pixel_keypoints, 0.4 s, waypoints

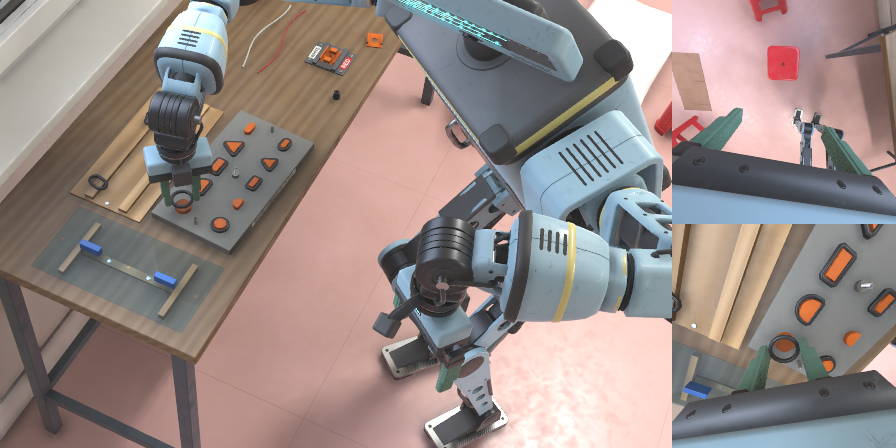R -279 -51 1810, -6 62 78, 96 -19 22, 41. L 116 166 1349, -7 62 78, -44 -72 53, 110. Base. Camera 1456, 7 -62 -78

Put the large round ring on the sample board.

R343400508332470508361462507 L598607500 B500500500
